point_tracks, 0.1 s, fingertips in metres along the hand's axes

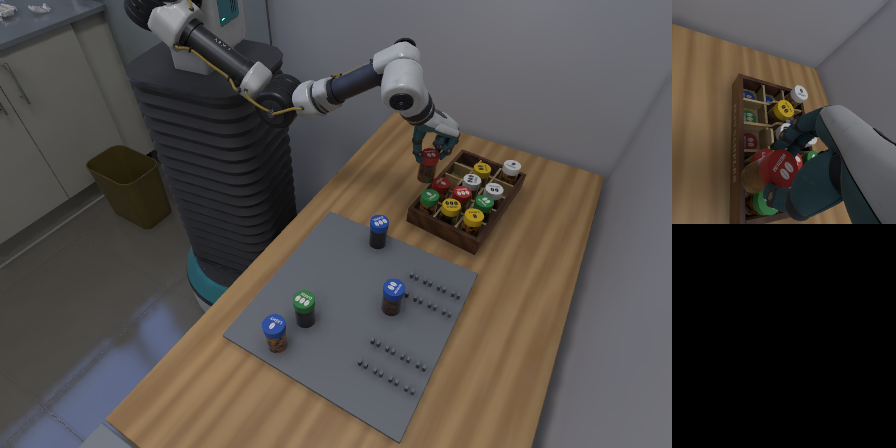R 211 -156 961, 0 69 73, 92 -29 27, 35, tips 15 22 124, 24 72 125, 6 72 125, -10 43 56, -22 42 51. Base. Camera 757, 0 -69 -72
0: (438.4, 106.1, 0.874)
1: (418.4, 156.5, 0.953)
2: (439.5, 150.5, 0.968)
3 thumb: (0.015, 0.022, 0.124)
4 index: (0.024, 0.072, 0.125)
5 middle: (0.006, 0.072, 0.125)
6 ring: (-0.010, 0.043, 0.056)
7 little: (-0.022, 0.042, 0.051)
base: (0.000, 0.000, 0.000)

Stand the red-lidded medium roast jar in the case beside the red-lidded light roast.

0: (454.7, 100.0, 0.891)
1: (436.6, 149.0, 0.974)
2: (452.2, 145.2, 0.983)
3 thumb: (0.016, 0.033, 0.122)
4 index: (0.023, 0.067, 0.124)
5 middle: (0.006, 0.066, 0.124)
7 little: (-0.021, 0.042, 0.051)
